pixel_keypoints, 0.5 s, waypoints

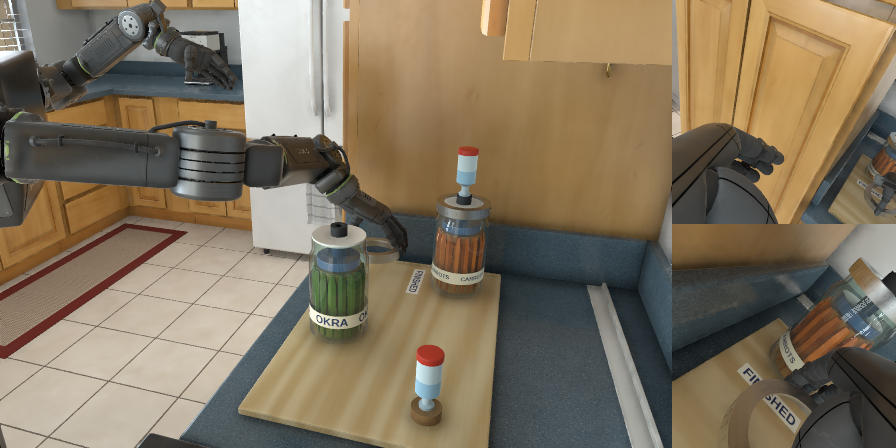R 74 41 1035, 6 92 39, 99 0 -15, 81, tips 13 -10 103, 18 90 104, 3 92 105, -11 90 102, -24 85 88. L -263 -307 1147, 42 81 -41, -79 10 -60, 81, tips 13 10 103, 18 -89 104, 3 -89 105, -11 -90 102, -24 -88 86. Base. Camera 509, 0 -93 -38

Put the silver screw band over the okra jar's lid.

R530408461507507448555496481t499504501i499495501m500496500r501496501l500500500 L357224499352279500396283500 B500500500
